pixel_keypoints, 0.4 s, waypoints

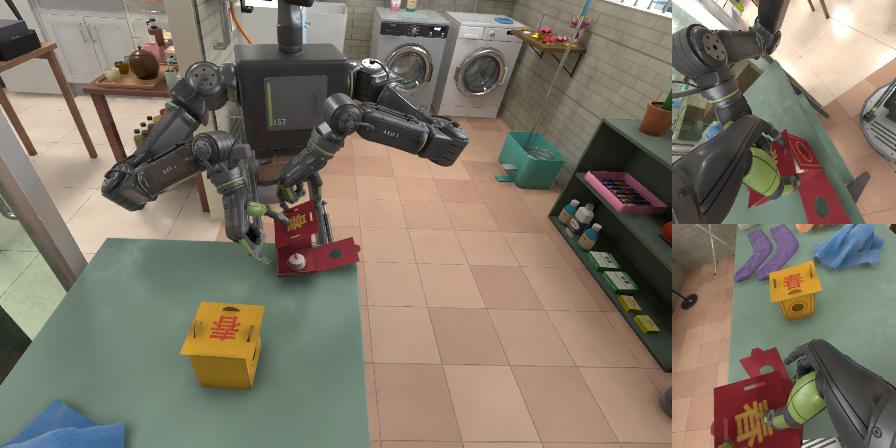R -127 36 745, 71 49 51, -34 87 -36, 53, tips 16 0 124, 15 92 125, 6 43 74, -10 40 66, -21 39 60. L -78 -42 796, 9 84 54, 99 -13 5, 32, tips 15 -16 124, 15 -82 125, 6 -45 63, -10 -43 56, -22 -42 51. Base. Camera 619, 6 -77 -64

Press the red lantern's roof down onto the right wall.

R392481502446508498435543505t496506500i500500500m500500500r500500500l500500499 L458398503474470502457474503t500497499i501504499m500500501r500501501l500500500 B500500500
